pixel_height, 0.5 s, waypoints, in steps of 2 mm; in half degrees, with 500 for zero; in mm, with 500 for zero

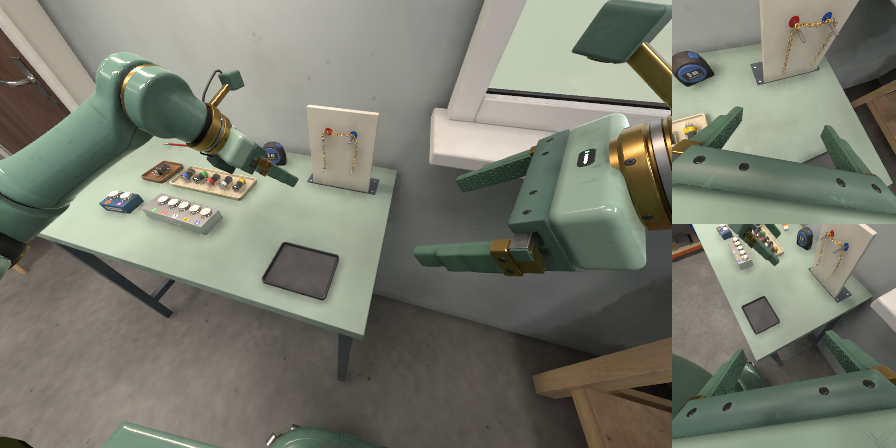R 125 171 171, -49 73 48, 59 -13 80, 110. L -125 255 391, 48 75 45, 68 0 -74, 110. Camera 1238, 0 74 68, 100 0 0

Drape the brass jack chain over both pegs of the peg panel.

R451214533500500500500 L267164493499501500500
